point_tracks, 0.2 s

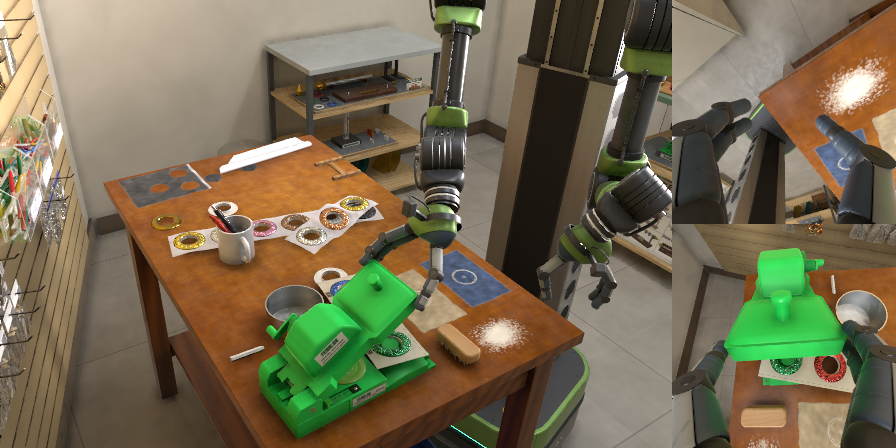R 100 96 1067, -57 82 5, -57 -44 69, 122, tips 0 -70 145, 12 69 146, -12 70 147. L 443 136 1178, -1 85 53, -99 -7 9, 70, tips 0 44 144, 12 -43 145, -12 -43 145. Base. Camera 827, 1 -85 -53
0: (434.5, 221.9, 1.061)
1: (421.3, 301.5, 1.018)
2: (368.1, 259.1, 1.116)
3: (0.000, -0.070, 0.145)
4: (0.012, 0.069, 0.146)
5: (-0.012, 0.070, 0.147)
10: (584.4, 242.1, 1.115)
11: (545.8, 293.3, 1.183)
12: (595.0, 297.2, 1.174)
13: (0.000, 0.044, 0.144)
14: (0.012, -0.043, 0.145)
15: (-0.012, -0.043, 0.145)
base: (0.000, 0.000, 0.000)

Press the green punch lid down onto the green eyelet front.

0: (442.6, 245.4, 1.106)
1: (426.8, 319.8, 1.067)
2: (380.8, 282.2, 1.156)
3: (0.000, -0.061, 0.147)
4: (0.012, 0.062, 0.149)
5: (-0.012, 0.065, 0.149)
10: (584.1, 242.1, 1.115)
11: (545.7, 293.3, 1.183)
12: (594.7, 297.2, 1.174)
